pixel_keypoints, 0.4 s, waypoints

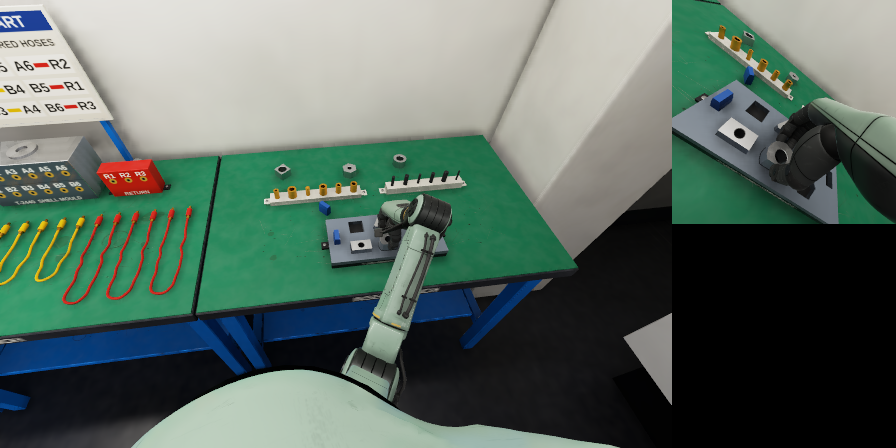R 150 37 884, -1 64 77, -15 -76 63, 37, tips 20 28 148, 31 84 150, 8 84 150, -14 51 67. Base. Camera 772, 0 -63 -77

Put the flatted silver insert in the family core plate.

R558475500554527506550509495t502522495i499490498m499489496r500500500
